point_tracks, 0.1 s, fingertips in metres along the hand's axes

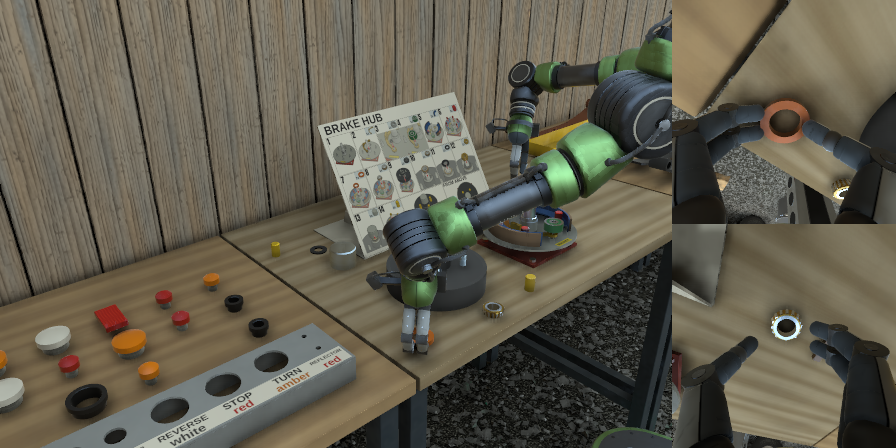R 465 -132 1541, 5 90 43, 39 -41 82, 57, tips 0 -38 145, 12 36 147, -12 36 146. L 140 194 1009, 5 89 45, 24 -45 86, 37, tips 0 27 127, 12 -27 130, -12 -27 130. Base. Camera 618, -5 -90 -43
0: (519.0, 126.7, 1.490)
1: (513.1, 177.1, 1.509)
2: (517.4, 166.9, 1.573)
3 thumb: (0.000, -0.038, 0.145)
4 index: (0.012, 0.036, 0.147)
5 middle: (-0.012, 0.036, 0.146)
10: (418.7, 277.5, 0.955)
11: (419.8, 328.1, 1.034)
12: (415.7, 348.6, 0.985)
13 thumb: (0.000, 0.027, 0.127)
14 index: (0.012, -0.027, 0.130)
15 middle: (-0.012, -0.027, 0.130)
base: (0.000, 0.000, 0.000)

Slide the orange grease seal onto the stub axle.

0: (519.1, 126.6, 1.489)
1: (513.1, 177.1, 1.509)
2: (517.4, 166.8, 1.573)
4 index: (0.012, 0.037, 0.146)
5 middle: (-0.012, 0.037, 0.146)
10: (426.2, 260.1, 0.959)
11: (428.0, 314.9, 1.029)
12: (420.6, 328.6, 0.995)
13 thumb: (0.000, 0.010, 0.118)
14 index: (0.012, -0.013, 0.124)
15 middle: (-0.012, -0.013, 0.124)
